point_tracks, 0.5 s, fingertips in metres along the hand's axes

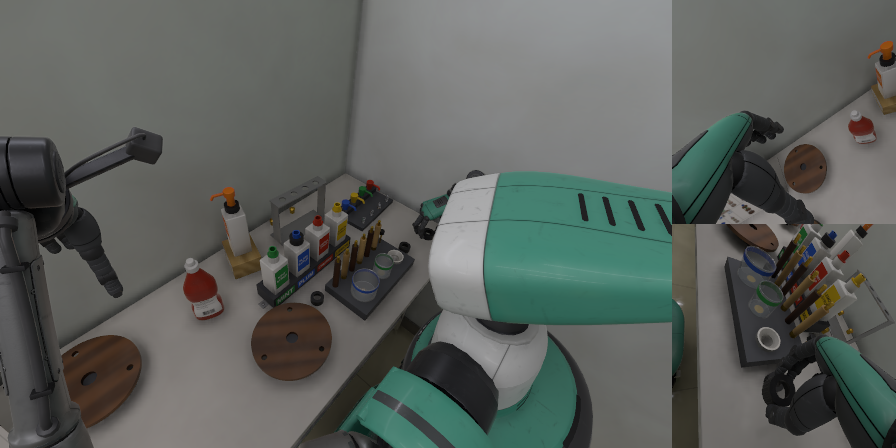R 299 29 1008, -6 72 69, -98 8 -17, 33, tips 15 20 125, 24 69 125, 6 69 125, -10 41 58, -21 40 52. L -309 47 396, -6 72 69, 74 50 -45, 96, tips 15 12 123, 21 -106 124, 4 -106 125, -13 -107 122, -28 -104 102. Base. Camera 800, 7 -72 -69
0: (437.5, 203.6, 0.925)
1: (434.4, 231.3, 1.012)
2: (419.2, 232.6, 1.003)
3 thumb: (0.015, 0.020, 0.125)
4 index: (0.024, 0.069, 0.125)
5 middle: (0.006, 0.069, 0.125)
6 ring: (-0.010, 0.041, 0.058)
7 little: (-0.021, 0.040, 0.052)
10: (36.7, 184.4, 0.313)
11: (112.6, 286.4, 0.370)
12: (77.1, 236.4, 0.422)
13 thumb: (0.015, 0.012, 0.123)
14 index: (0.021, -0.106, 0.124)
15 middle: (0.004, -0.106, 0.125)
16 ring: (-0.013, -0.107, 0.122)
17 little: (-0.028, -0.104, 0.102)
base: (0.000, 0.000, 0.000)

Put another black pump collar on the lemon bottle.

0: (419.2, 177.3, 0.861)
1: (414.8, 208.6, 0.950)
2: (404.3, 211.3, 0.937)
3 thumb: (0.016, 0.032, 0.123)
4 index: (0.024, 0.064, 0.124)
5 middle: (0.006, 0.062, 0.123)
6 ring: (-0.011, 0.042, 0.057)
7 little: (-0.021, 0.041, 0.051)
10: (36.7, 184.4, 0.313)
11: (112.5, 286.4, 0.370)
12: (77.0, 236.4, 0.423)
